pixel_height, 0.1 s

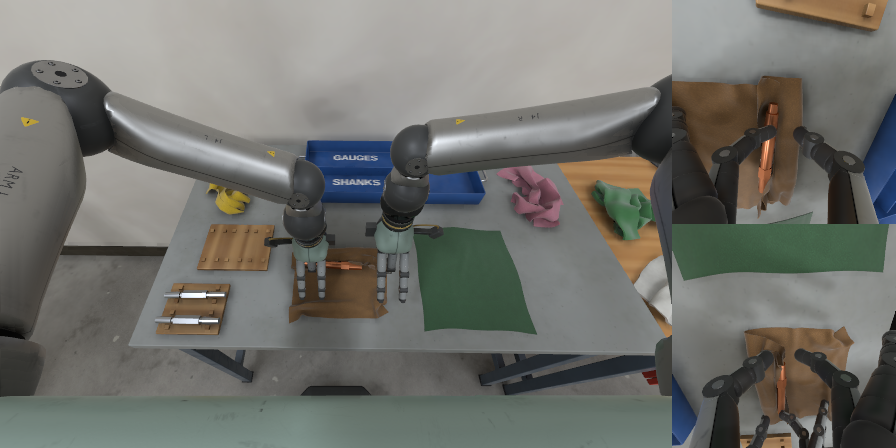R 117 591 324, 0 100 -1, 0 -1 -100, 23, tips 0 -21 145, 23 102 129, 0 20 147, -23 103 129. L -55 629 353, 0 97 23, 1 -23 97, 18, tips 0 20 145, 23 -102 129, 0 -16 146, -23 -103 129. Base. Head 0 54. Camera 668, 0 81 58, 100 0 0

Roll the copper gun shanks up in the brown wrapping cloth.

R385257077500500500499t500501500i500500500m500499500r500500500 L315254038500500500505t500500500i500500500m500495502r500500500 B500500500 E499500
